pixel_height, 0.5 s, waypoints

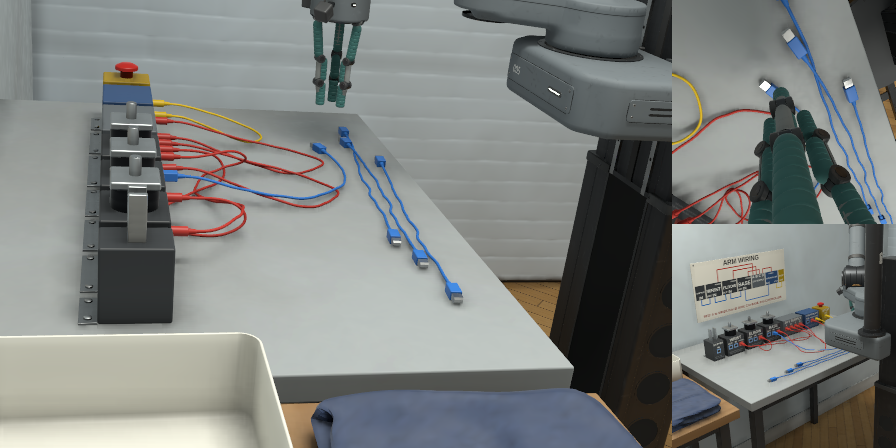R 33 397 1584, 0 100 1, 91 0 41, 25. Base. Camera 495, 4 37 93, 99 -10 0

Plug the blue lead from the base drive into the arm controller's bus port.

R326125050500501501507
